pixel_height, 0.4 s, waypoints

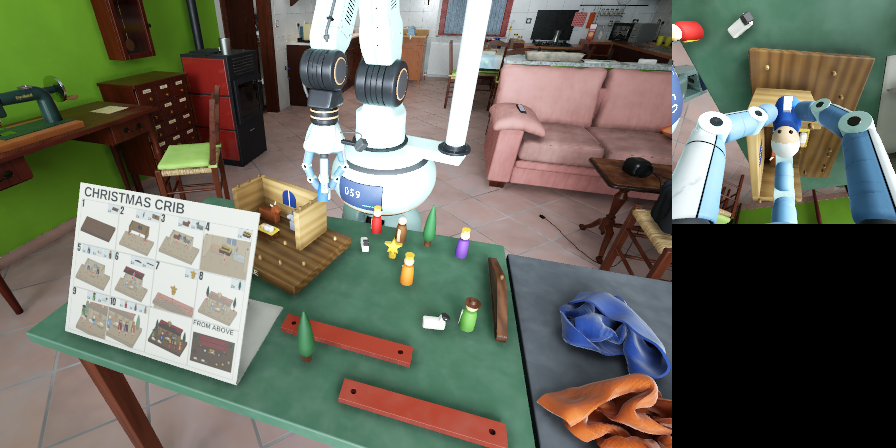R -24 359 730, 0 100 -1, -87 -1 -49, 22, tips 0 -16 146, 17 10 146, -18 10 146. Base. Camera 559, 0 54 84, 100 0 0

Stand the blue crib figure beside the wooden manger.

R279181194500597496485t500509496i486494493m513493494 B499500500
